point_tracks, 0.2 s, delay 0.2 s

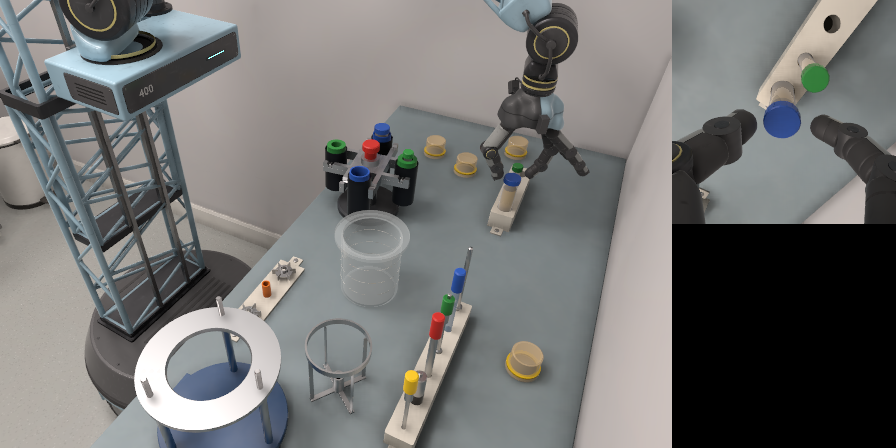R 365 -112 1067, 0 76 65, 100 -4 5, 45, tips 0 -35 176, 30 122 159, 0 33 178, -30 125 157. Base. Camera 746, 0 -76 -65
0: (528.6, 115.7, 0.988)
1: (498.7, 168.8, 1.065)
2: (530.0, 167.5, 1.068)
3: (0.000, -0.035, 0.176)
4: (0.030, 0.122, 0.159)
5: (0.000, 0.033, 0.178)
6: (-0.030, 0.125, 0.157)
base: (0.000, 0.000, 0.000)

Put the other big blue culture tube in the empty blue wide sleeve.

0: (527.0, 121.0, 0.996)
1: (500.4, 173.3, 1.073)
2: (525.9, 172.2, 1.076)
3: (0.000, -0.029, 0.176)
4: (0.030, 0.125, 0.157)
5: (0.000, 0.026, 0.178)
